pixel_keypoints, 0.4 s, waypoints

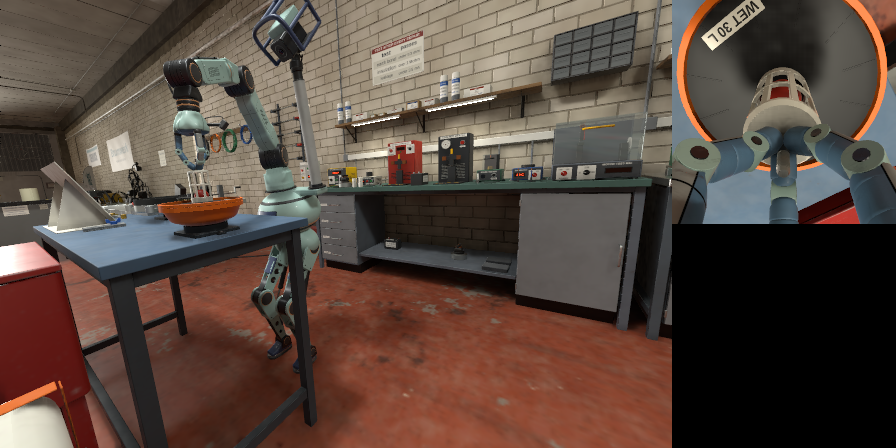R -413 -174 804, 6 98 16, -21 17 -96, 3, tips 0 -10 146, 8 4 146, -8 4 146. Base. Camera 1008, -7 -98 -18

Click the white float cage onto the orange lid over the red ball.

R356357503364419498360419509t500510495i487493492m514492491 B500500500
